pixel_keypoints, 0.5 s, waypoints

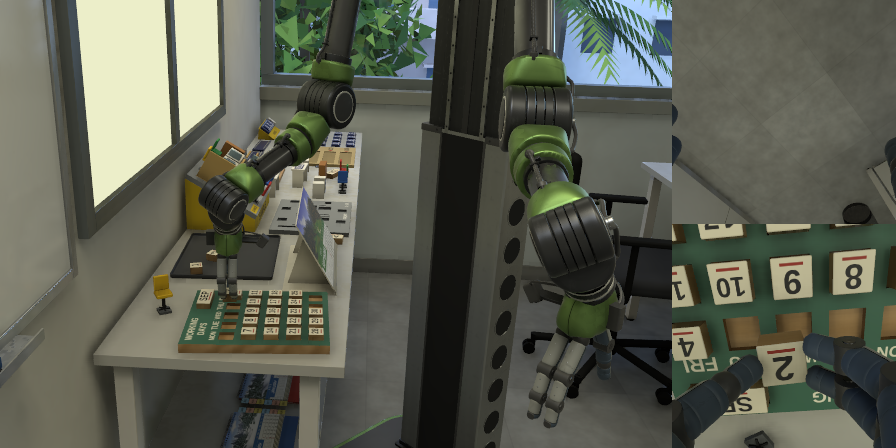R -229 138 1517, -3 94 34, 4 34 -94, 25, tips 0 -22 145, 12 20 147, -12 21 147. L 305 211 896, -3 94 33, 74 -20 64, 126, tips 0 75 145, 12 -74 147, -12 -74 147. Base. Camera 720, 3 -94 -33

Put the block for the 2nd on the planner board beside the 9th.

R393531499396603494393613503t500510497i500491498m500492497 L750618500 B500500500
